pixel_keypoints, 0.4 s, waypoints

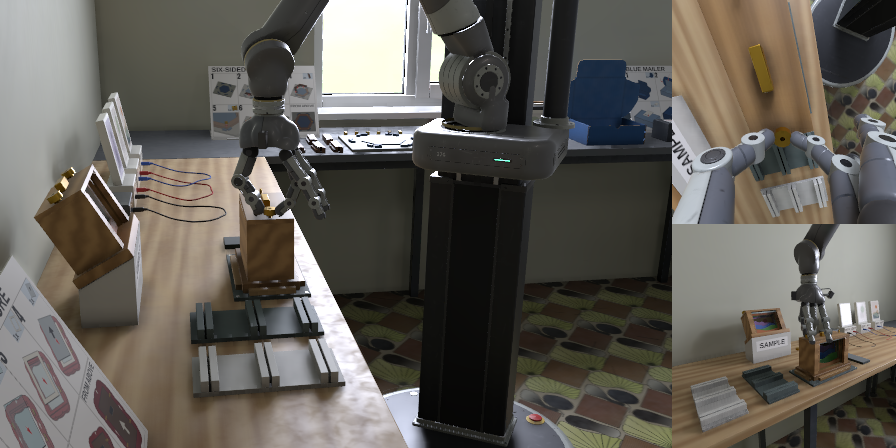R -125 -37 1540, 0 96 28, 99 4 -12, 19, tips 0 -24 175, 30 99 175, 0 18 178, -30 99 175. Base. Camera 596, 2 -96 -29

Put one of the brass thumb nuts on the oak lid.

R433379500430469504437473495t500511496i500500500m500483493r500500500 B500500500
